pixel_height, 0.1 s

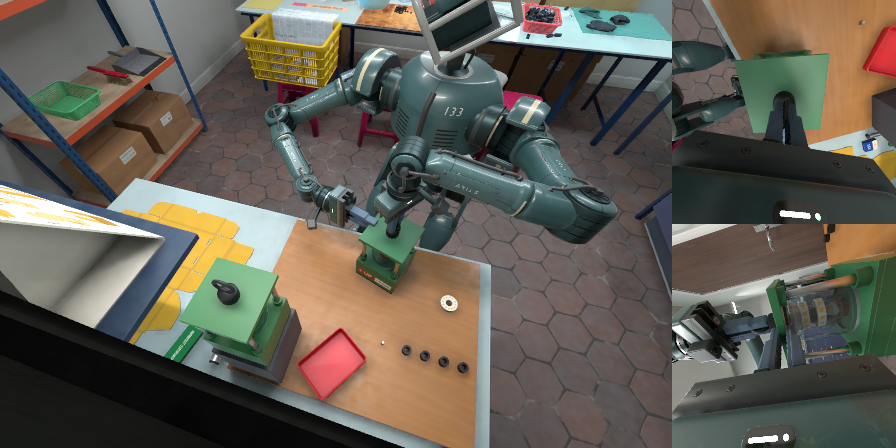R 85 622 450, 81 0 -59, 0 100 0, 9. L 131 584 418, 0 100 0, -79 0 -61, 5. Base. Camera 816, -1 81 59, 100 1 0

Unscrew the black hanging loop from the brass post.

R371223191500500500491 L393224232500443500495 B500500500
